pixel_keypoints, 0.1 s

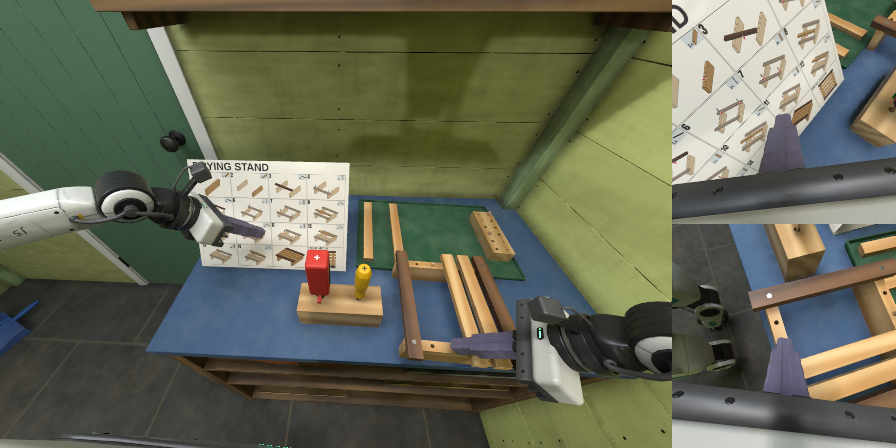R 240 237 433, -42 45 79, 50 -61 62, 0. L -192 20 553, 45 23 86, 70 51 -51, 0. Base. Head 5 45. Camera 1356, 0 -71 -71

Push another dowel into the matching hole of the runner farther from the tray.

R690677497621690493623672501 L376493498424515495419507502 B500500500
